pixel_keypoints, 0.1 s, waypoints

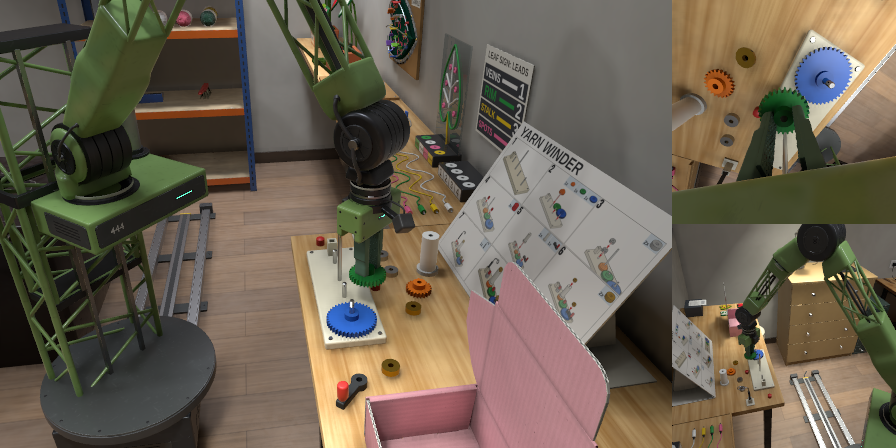R 54 80 897, 0 88 48, -63 38 -68, 23. Base. Camera 580, 0 -88 -48

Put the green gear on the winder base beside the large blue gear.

R509481517514566512502579519 B500500500
